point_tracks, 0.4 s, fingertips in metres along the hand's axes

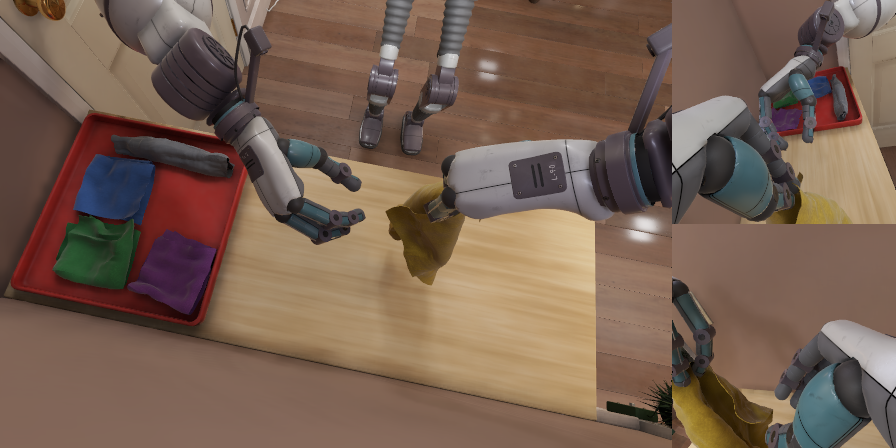R 19 -35 526, 82 21 53, -2 94 -33, 29, tips 22 33 153, 30 83 155, 6 83 155. L 147 -39 458, -6 8 100, 99 -13 7, 0, tips 18 -49 153, 31 -58 153, 3 -62 155. Base. Camera 765, 3 -29 -96
0: (271.0, 174.9, 0.463)
1: (348.5, 182.6, 0.534)
2: (348.0, 214.6, 0.518)
3 thumb: (0.022, 0.033, 0.153)
4 index: (0.030, 0.083, 0.155)
5 middle: (0.006, 0.083, 0.155)
10: (504.0, 169.9, 0.338)
11: (462.2, 190.5, 0.458)
12: (446.5, 192.6, 0.457)
13 thumb: (0.018, -0.049, 0.153)
14 index: (0.031, -0.058, 0.153)
15 middle: (0.003, -0.062, 0.155)
base: (0.000, 0.000, 0.000)

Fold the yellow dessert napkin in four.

0: (298.0, 175.0, 0.472)
1: (368.0, 189.1, 0.548)
2: (369.7, 220.2, 0.523)
3 thumb: (0.022, 0.032, 0.153)
4 index: (0.030, 0.085, 0.155)
5 middle: (0.006, 0.085, 0.155)
10: (503.8, 170.0, 0.339)
11: (462.1, 190.6, 0.459)
12: (446.4, 192.6, 0.457)
13 thumb: (0.026, -0.086, 0.137)
14 index: (0.028, -0.037, 0.143)
15 middle: (0.007, -0.049, 0.148)
